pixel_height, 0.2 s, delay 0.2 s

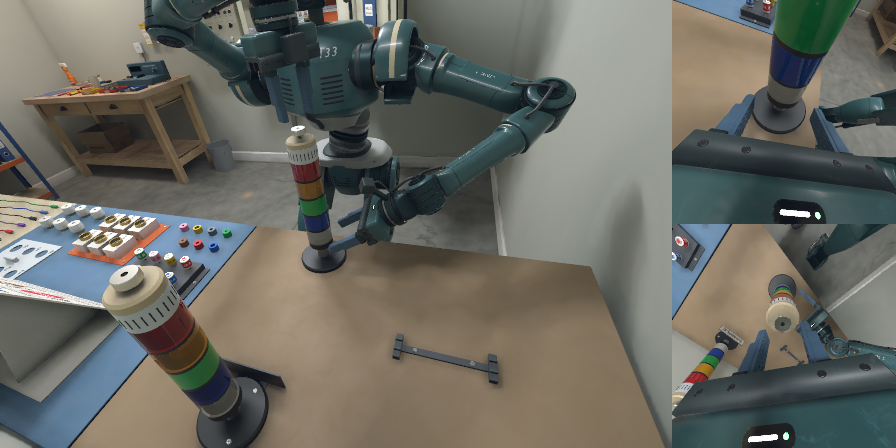R -90 148 539, 1 100 1, 75 -1 66, 44. L -45 426 530, -84 51 19, 22 0 98, 78. Base. Camera 500, -8 60 80, 99 13 0

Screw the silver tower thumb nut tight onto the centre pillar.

R295114344500500500493 L335235069500500500500 B500500500
